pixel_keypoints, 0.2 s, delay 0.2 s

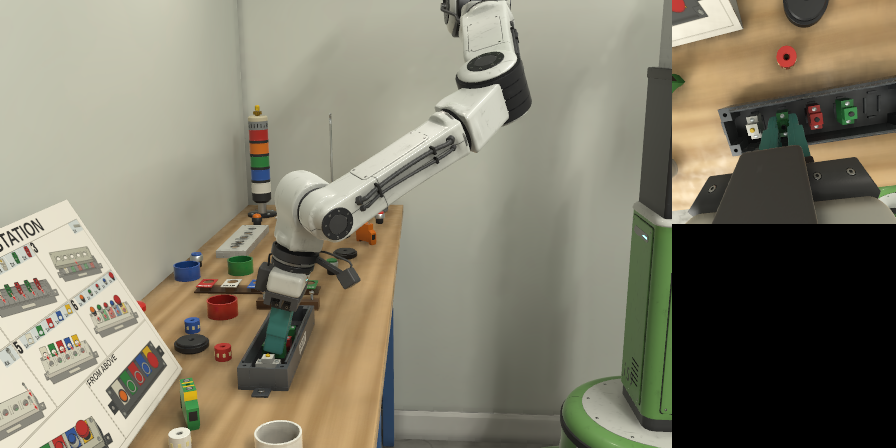R -91 177 1074, -22 94 26, 12 -24 96, 15. Base. Camera 459, -3 -97 -23

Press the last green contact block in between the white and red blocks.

R454571503437685509441677495
